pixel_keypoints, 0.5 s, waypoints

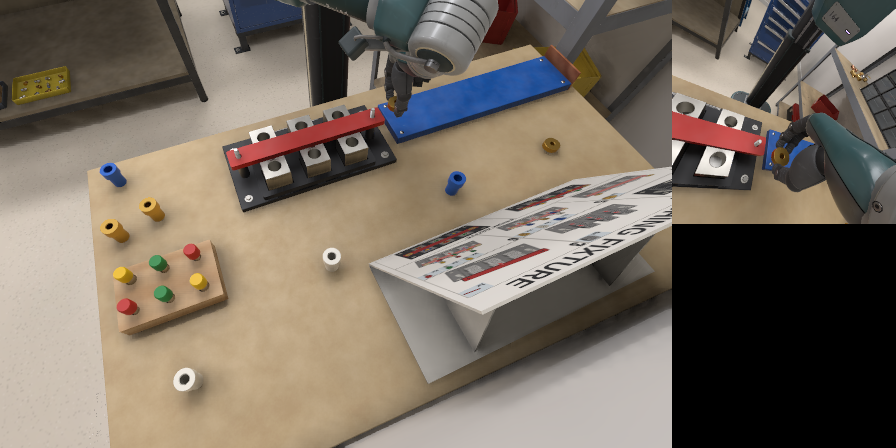R 103 -205 585, 1 47 88, -5 -88 47, 22, tips 14 30 124, 24 66 125, 5 66 124, -10 42 57, -22 42 51. Base. Camera 1386, 0 -46 -89

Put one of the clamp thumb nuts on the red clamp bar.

R544212523539319526534304513t502518495i498490497m500492497r500500500l500500500 B500500500
